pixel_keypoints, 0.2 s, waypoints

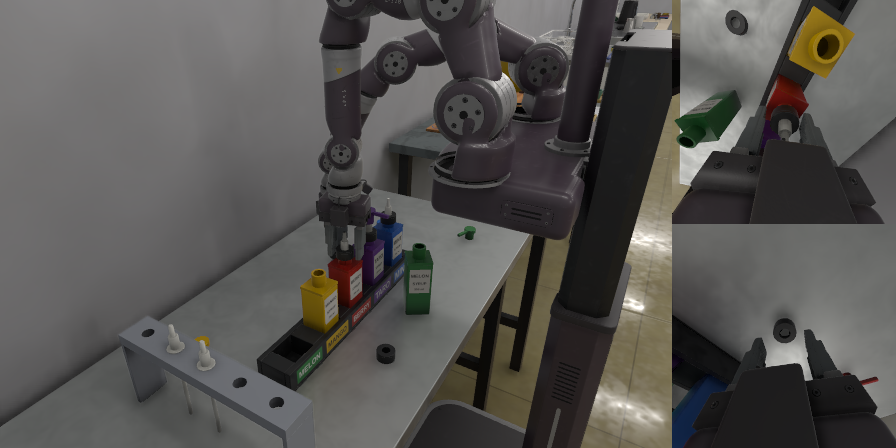R 0 38 1292, 3 89 46, -44 -40 80, 56. L 20 55 1015, 3 89 46, -95 -13 30, 50. Base. Camera 688, -3 -89 -46

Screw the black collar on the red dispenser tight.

R497458500 L508460501502536495515539507 B500500500
